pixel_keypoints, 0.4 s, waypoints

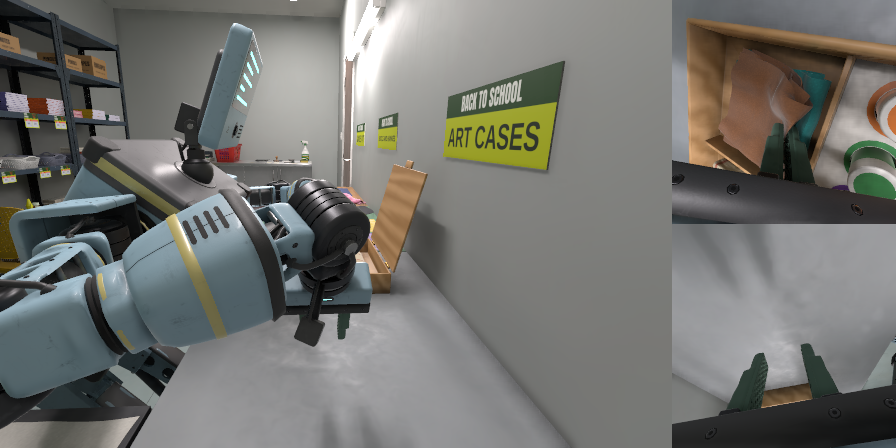R -17 154 507, -4 75 67, -100 1 -6, 39. L -42 111 1052, 2 96 -29, -6 29 95, 4. Base. Camera 398, 2 -97 -23

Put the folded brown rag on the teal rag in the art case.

L485497500485556508485551492 B500500500
